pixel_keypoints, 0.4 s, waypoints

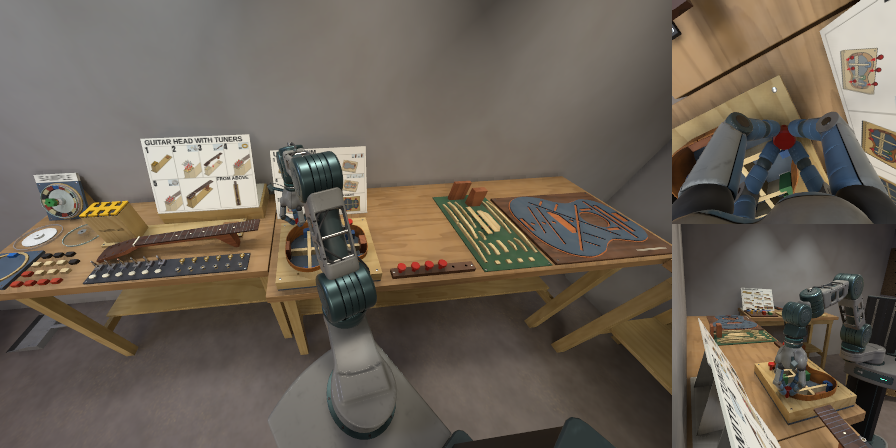R -153 -16 906, -1 72 69, 90 -29 32, 23, tips 0 -20 156, 21 0 156, 0 22 156, -21 0 156. Base. Head -37 43. Camera 693, 0 -73 -68

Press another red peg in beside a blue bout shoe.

R458461511458498512465494507t499520489i469500481m500469481r529500482
